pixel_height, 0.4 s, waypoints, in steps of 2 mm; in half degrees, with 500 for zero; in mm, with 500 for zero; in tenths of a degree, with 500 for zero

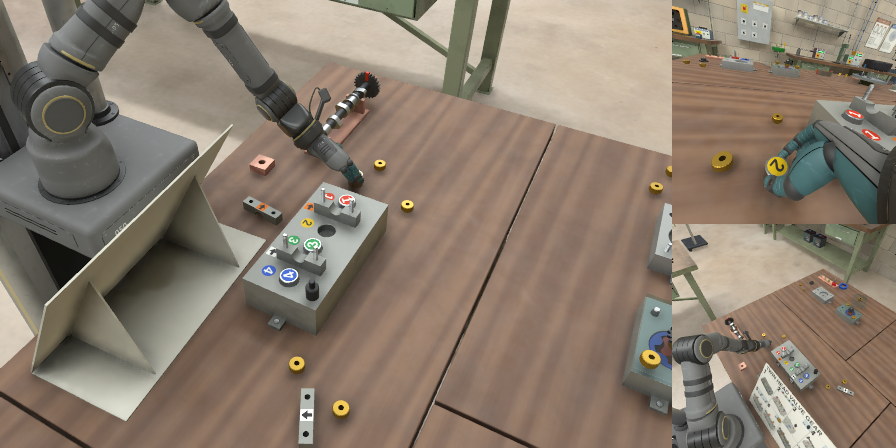R 42 759 910, 49 83 27, 49 0 -87, 15, tips 13 19 104, 13 57 105, 5 37 59. Base. Camera 1635, 0 70 71, 100 0 0

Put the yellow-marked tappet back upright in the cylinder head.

R354171441500499499485t501510498i501491498m500500497 B500500500
